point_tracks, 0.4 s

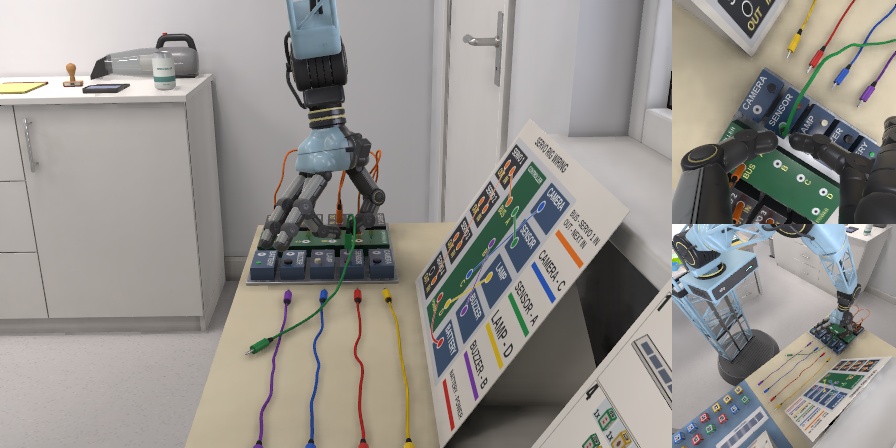R 14 17 1172, 15 98 13, -87 19 -46, 13, tips 0 -19 158, 30 125 157, 0 17 160, -30 124 157. Base. Camera 463, -2 -94 -33
0: (332.5, 160.5, 1.156)
1: (352.0, 231.5, 1.180)
2: (334.5, 235.5, 1.164)
3: (0.000, -0.019, 0.158)
4: (0.030, 0.125, 0.157)
5: (0.000, 0.017, 0.160)
6: (-0.030, 0.124, 0.157)
base: (0.000, 0.000, 0.000)

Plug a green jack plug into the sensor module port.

0: (338.7, 159.1, 1.141)
1: (353.8, 232.0, 1.166)
2: (335.7, 235.1, 1.149)
3: (0.000, -0.020, 0.158)
5: (0.000, 0.018, 0.160)
6: (-0.030, 0.125, 0.158)
